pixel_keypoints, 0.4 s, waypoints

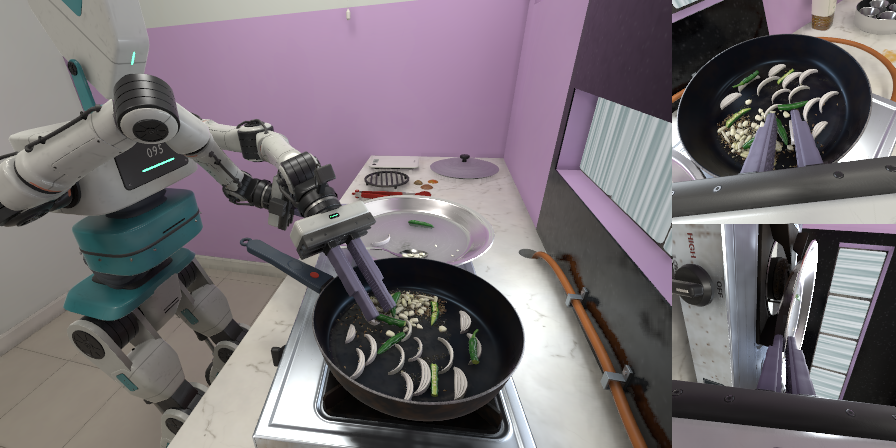R 9 -10 780, 94 31 -15, 20 -83 -51, 6. L 63 123 504, 48 81 -33, -83 30 -47, 21. Camera 487, -6 -89 -45

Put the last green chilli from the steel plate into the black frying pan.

R455468500502497497504486502 L500468491529572491550557492
